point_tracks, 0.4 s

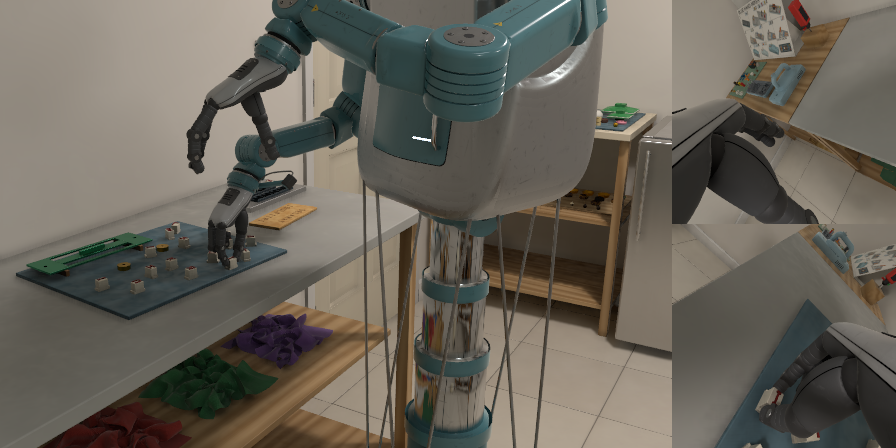R -210 67 1511, -1 95 31, -59 24 -77, 7, tips 15 29 125, 16 59 126, 6 44 73. L -140 -94 1065, 0 95 31, 84 -17 52, 96, tips 15 12 123, 21 -106 124, 4 -106 125. Base. Camera 1406, 0 -95 -31
0: (226.3, 198.3, 1.475)
1: (233.4, 254.9, 1.522)
2: (223.8, 258.7, 1.501)
3: (0.015, 0.029, 0.125)
4: (0.016, 0.059, 0.126)
5: (0.006, 0.044, 0.073)
10: (230.9, 68.2, 1.029)
11: (271.3, 150.8, 1.095)
12: (195.5, 160.8, 1.035)
13: (0.015, 0.012, 0.123)
14: (0.021, -0.106, 0.124)
15: (0.004, -0.106, 0.125)
base: (0.000, 0.000, 0.000)

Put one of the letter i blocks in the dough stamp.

0: (225.8, 184.6, 1.468)
1: (231.7, 242.4, 1.512)
2: (224.6, 245.1, 1.497)
3: (0.016, 0.043, 0.121)
4: (0.018, 0.048, 0.121)
5: (0.006, 0.044, 0.069)
10: (230.8, 68.1, 1.029)
11: (271.3, 150.8, 1.095)
12: (195.4, 160.8, 1.035)
